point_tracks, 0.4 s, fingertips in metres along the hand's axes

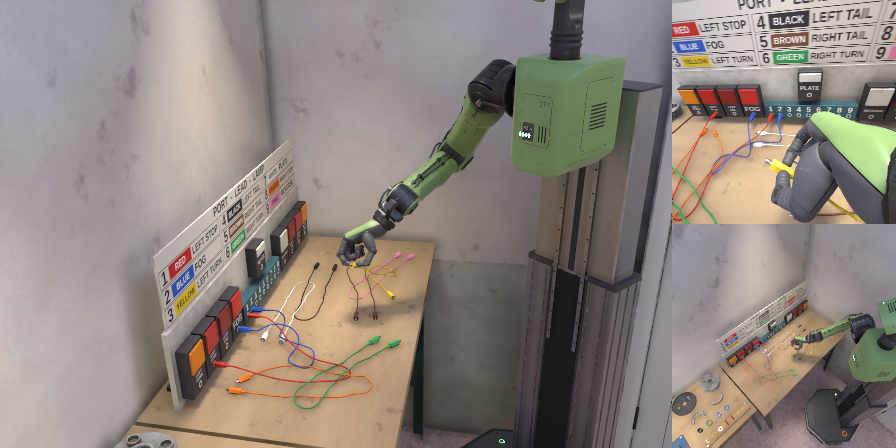R 46 117 1573, -13 97 -21, -93 -5 37, 1, tips 18 35 106, 18 57 108, 7 45 63, -10 43 56. Base. Camera 877, -4 -92 -39
0: (358.6, 223.2, 1.598)
1: (356.6, 268.3, 1.569)
2: (349.1, 267.7, 1.577)
3 thumb: (0.018, 0.035, 0.106)
4 index: (0.018, 0.057, 0.108)
5 middle: (0.007, 0.045, 0.063)
6 ring: (-0.010, 0.043, 0.056)
base: (0.000, 0.000, 0.000)

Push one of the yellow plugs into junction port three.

0: (357.1, 223.3, 1.595)
1: (353.8, 268.3, 1.565)
2: (346.7, 267.7, 1.573)
3 thumb: (0.019, 0.046, 0.100)
4 index: (0.020, 0.047, 0.103)
5 middle: (0.007, 0.046, 0.061)
6 ring: (-0.010, 0.044, 0.055)
base: (0.000, 0.000, 0.001)
